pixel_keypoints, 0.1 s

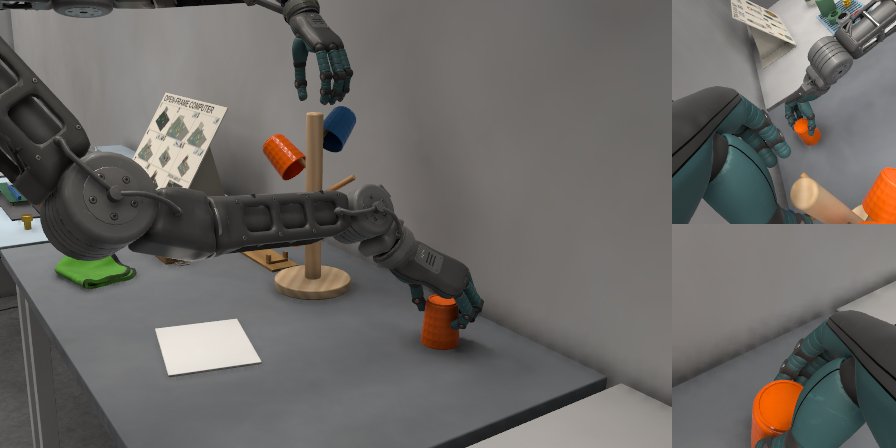R 165 126 1062, 16 71 69, 94 11 -33, 45, tips 15 13 124, 21 71 126, 4 75 125, -13 68 122. L -37 -222 1202, -2 96 27, -61 -22 76, 53, tips 15 -13 124, 21 -81 126, 4 -81 126, -12 -81 121. Base. Camera 1262, 2 -96 -27

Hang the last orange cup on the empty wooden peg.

R603541499591617497623625502t501523496i499486496m500496498r500497499 L477196501464302502491308499t500501500i500500500m500499500r500500500 B500500500
